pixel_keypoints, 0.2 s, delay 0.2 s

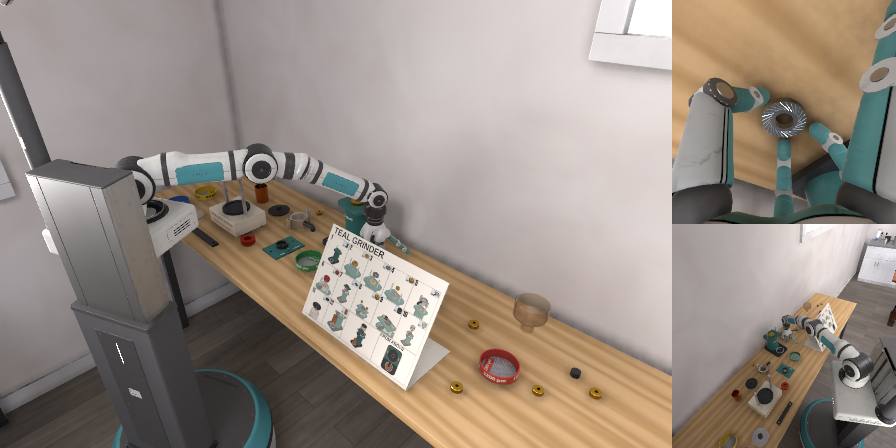R 142 121 1689, 4 86 51, -38 -46 80, 60, tips 0 -38 146, 113 -37 129, 23 31 147, -22 30 147, -112 -37 129. Base. Camera 983, -4 -86 -51

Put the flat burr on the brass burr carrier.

R538508502542557505534543498t500510500i499500500m493492500r503496500l500500500 B500500500
